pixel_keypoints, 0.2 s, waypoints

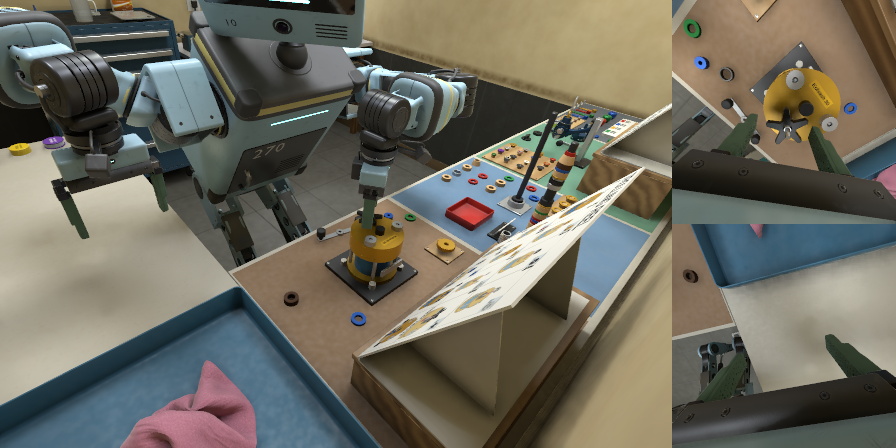R -342 -14 587, -6 79 61, -75 36 -55, 110. L 70 -26 756, -6 79 61, -21 58 -78, 72. Base. Camera 577, 6 -79 -61

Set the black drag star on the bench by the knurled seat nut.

R265384500 L542403498516488523553474475 B499500500
